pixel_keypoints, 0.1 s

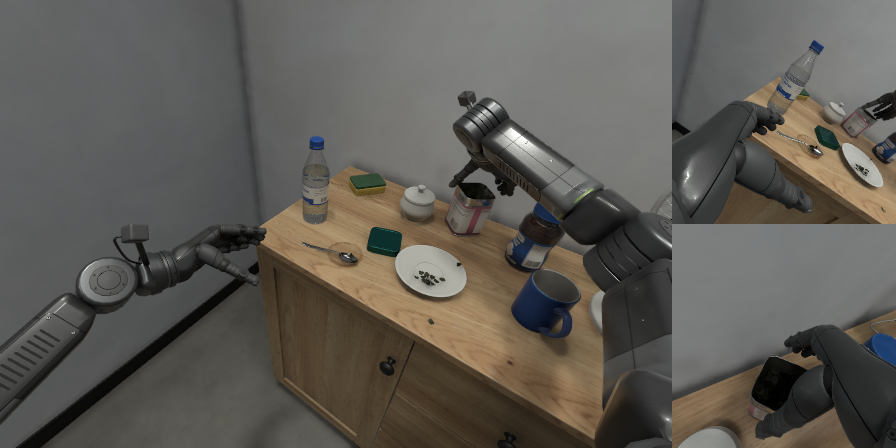R 334 -97 740, -11 47 87, 99 -3 14, 96, tips 15 -12 123, 21 106 124, 3 107 125, -12 107 122, -28 104 102. L -146 56 569, 91 26 33, 7 68 -73, 96, tips 15 10 124, 21 -103 125, 4 -103 125, -13 -104 122, -28 -102 103. Camera 500, 6 -78 -63

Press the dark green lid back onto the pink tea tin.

R673373481t500500500i500500500m500500500r500500500l499501499 L350520500t500500500i500500500r500500500l500500500
